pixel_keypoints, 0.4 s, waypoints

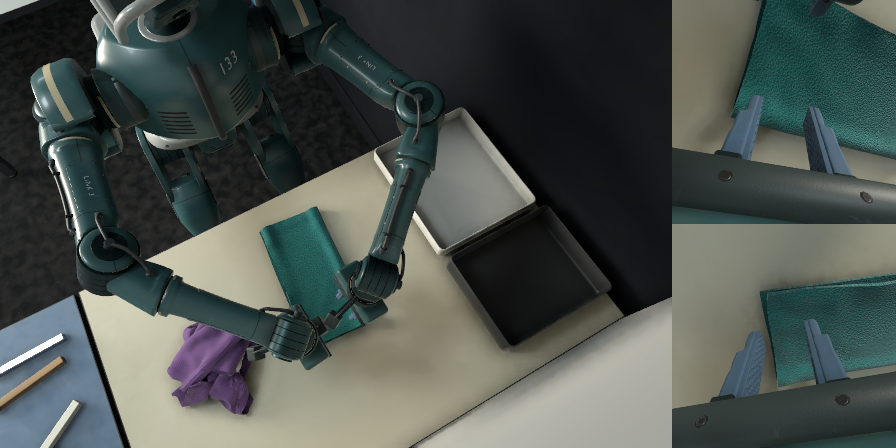R -45 226 982, 14 21 97, -54 -80 26, 37. L 25 165 999, -20 37 91, -52 -83 22, 38. Base. Camera 1807, -2 -40 -92

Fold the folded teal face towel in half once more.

R469666509485684510473645508 L531622502511622503522657503 B500500500
